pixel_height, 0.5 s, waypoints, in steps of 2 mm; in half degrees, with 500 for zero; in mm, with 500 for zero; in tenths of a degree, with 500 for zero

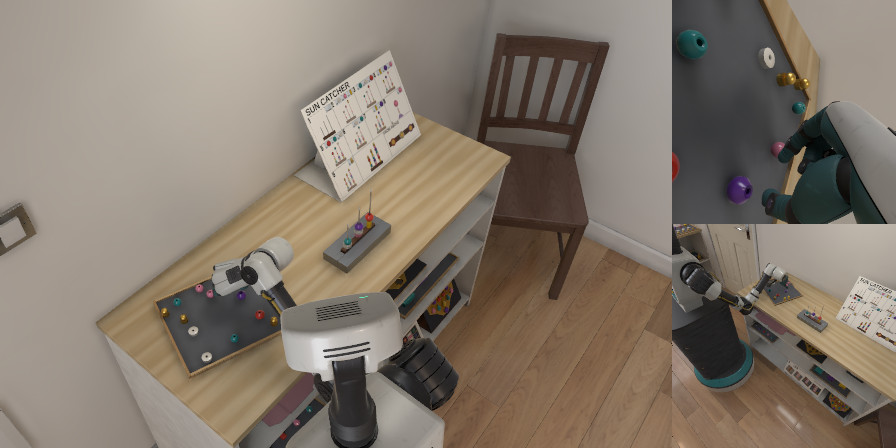R -265 1216 951, -19 84 50, -92 3 -40, 16, tips 15 25 124, 15 69 125, 6 44 74, -10 40 66, -21 39 60. Base. Camera 2063, 0 72 70, 100 0 0

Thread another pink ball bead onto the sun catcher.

R218285426461514488501t500500500i500500500m500500500r500500500l500500500 B500500500
